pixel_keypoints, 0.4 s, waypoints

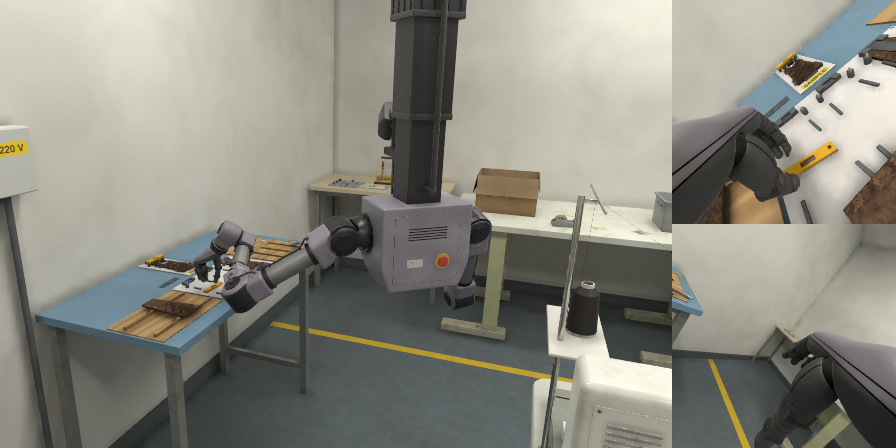R 357 36 2197, -15 72 68, -26 -69 67, 96, tips 15 -12 123, 26 105 124, 5 106 125, -16 106 122, -40 102 103. L -465 202 1893, -1 96 27, 91 12 -39, 31, tips 15 -23 125, 22 -69 126, 5 -69 126, -11 -40 66, -27 -38 60. Base. Camera 773, 1 -96 -28

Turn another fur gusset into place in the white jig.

R589480500t500500500 L372529496379575499370573495t500499500i500501499m500501500r500500500l500500500
